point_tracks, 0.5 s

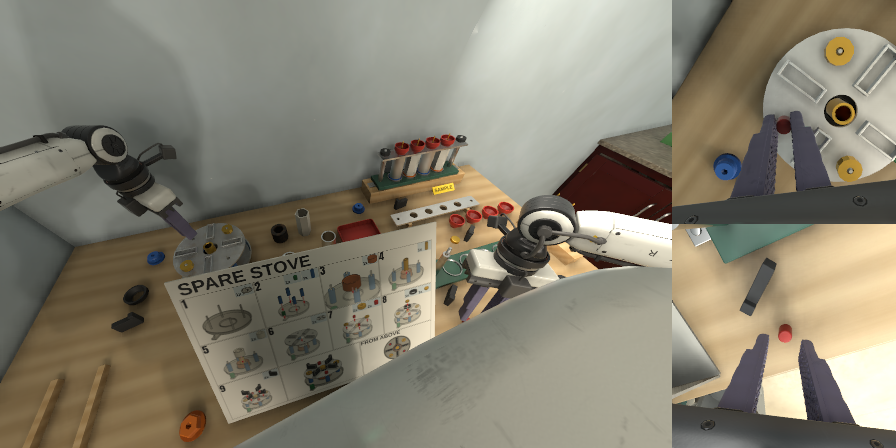R 303 200 491, -4 80 60, 98 16 -15, 32. L -387 20 582, 5 59 81, 88 35 -31, 15. Base. Head -24 49. Camera 1368, 0 -66 -75
0: (499.9, 278.8, 0.419)
1: (460.8, 311.8, 0.495)
2: (486.2, 317.1, 0.487)
10: (153.5, 200.0, 0.485)
11: (190.7, 233.3, 0.576)
12: (181.6, 228.5, 0.587)
base: (0.000, 0.000, 0.000)
head: (-0.418, 0.849)

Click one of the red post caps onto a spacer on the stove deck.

0: (494.4, 284.9, 0.435)
1: (457.0, 315.5, 0.511)
2: (481.6, 320.7, 0.503)
10: (160.4, 207.1, 0.503)
11: (193.0, 237.7, 0.596)
12: (187.8, 234.9, 0.602)
